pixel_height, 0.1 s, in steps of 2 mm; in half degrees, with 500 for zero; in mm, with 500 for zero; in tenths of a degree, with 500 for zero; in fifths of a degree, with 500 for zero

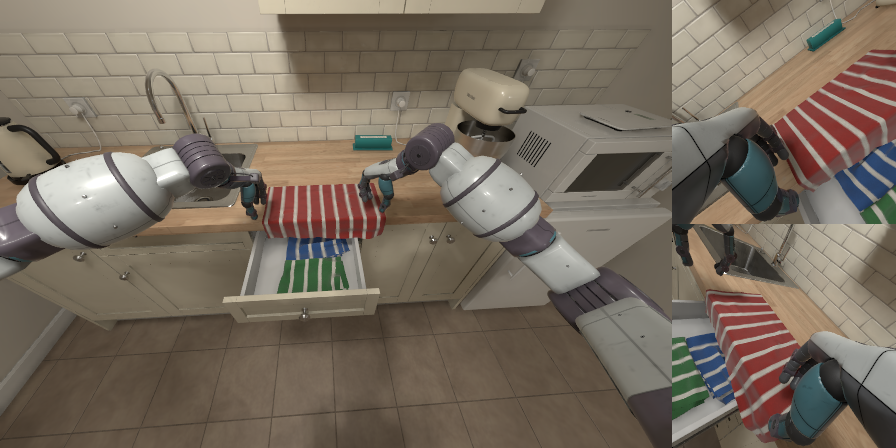R 123 457 558, 0 100 -1, -61 0 80, 49, tips 21 23 153, 30 93 155, 6 93 154. L -245 454 530, 0 100 1, -5 1 -100, 48, tips 21 -24 153, 30 -92 155, 6 -93 155. Base. Head -5 45. Camera 1448, 0 71 71, 100 0 0

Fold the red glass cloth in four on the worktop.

R373197500500515499503t500499500i500501500m500501500 L257202502499497500503t500501500i500498500m500499500 B500500500
